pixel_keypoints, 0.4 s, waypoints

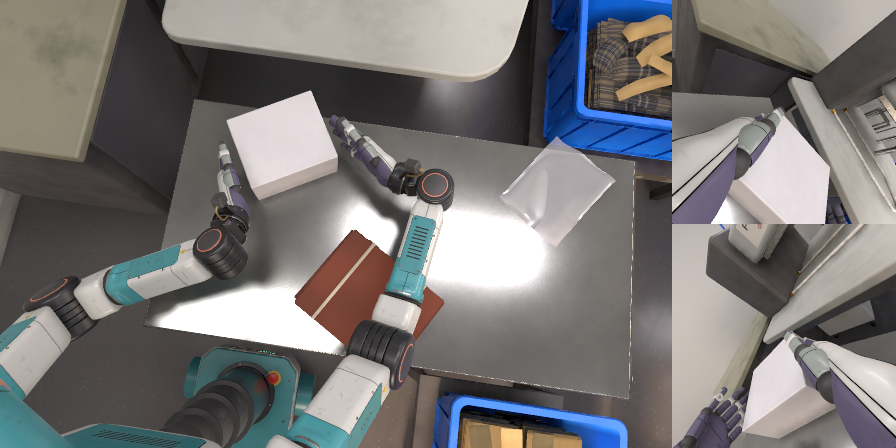R -16 -128 927, -99 16 3, -13 -87 48, 26, tips 56 104 74, 27 140 92, 4 150 97, -17 141 92, -40 120 81. L -144 -127 910, 68 -63 38, 71 43 -55, 26, tips 56 -104 74, 27 -140 92, 4 -150 97, -18 -142 93, -40 -120 81. Camera 1009, 1 -19 -98

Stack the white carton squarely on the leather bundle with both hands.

R542398528486428527483397529t500500500i500499501m500500500r500500500l500500500 L389458533441409534429399529t500500500i500501501m500500500r500500500l500500500
